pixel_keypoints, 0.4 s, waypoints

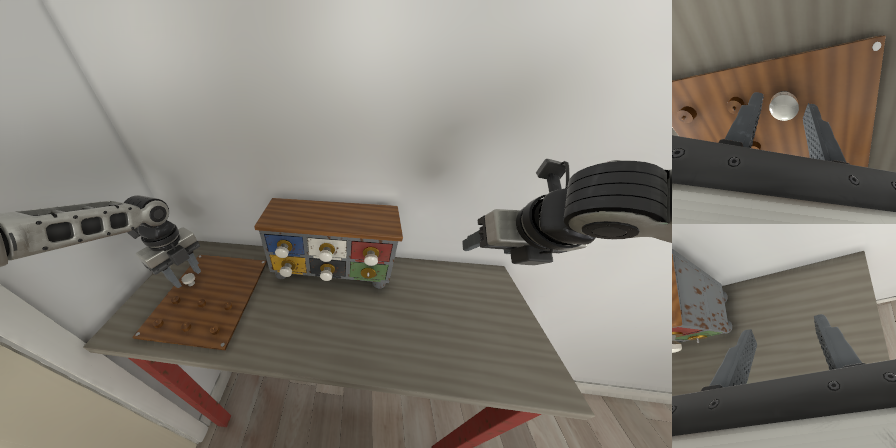R 282 41 420, 7 30 95, 99 7 -9, 62. L -400 138 610, 0 79 62, 52 -53 67, 44. Base. Camera 527, 0 -79 -62

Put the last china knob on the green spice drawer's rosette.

R702503500 L332530510363567509340591510 B500500500
